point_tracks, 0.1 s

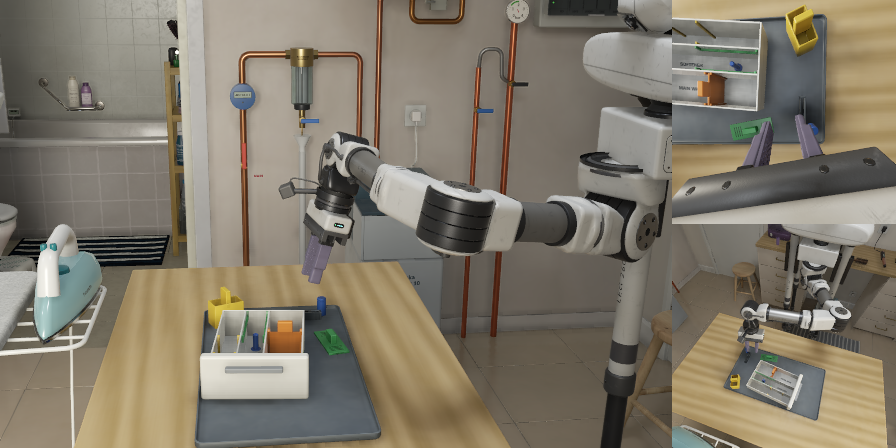R -43 87 1471, -28 94 19, -32 -28 91, 32. Camera 604, 1 -96 -28
0: (330.0, 208.3, 1.448)
1: (315.2, 276.5, 1.448)
2: (306.8, 266.7, 1.495)

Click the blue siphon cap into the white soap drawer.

0: (333.6, 212.3, 1.497)
1: (324.0, 279.2, 1.496)
2: (312.9, 270.0, 1.542)
